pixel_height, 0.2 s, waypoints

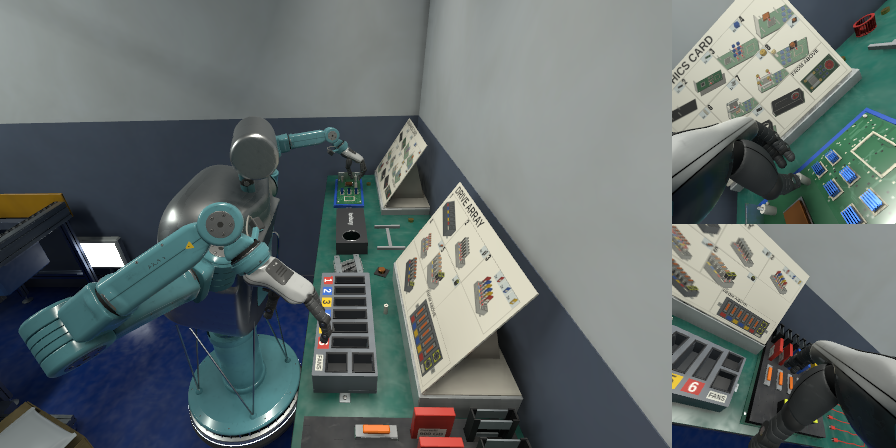R -84 460 426, 0 100 0, 92 0 -39, 96, tips 15 -12 123, 21 106 124, 4 106 125. L 75 622 1463, 3 100 0, -100 3 4, 18, tips 14 -31 125, 24 -63 126, 6 -65 125. Base. Camera 701, -1 52 86, 100 3 0

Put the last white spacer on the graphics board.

R295321241t500500500i500500500 L355177084500507500504t500502500i500497500m500499500 B500500500
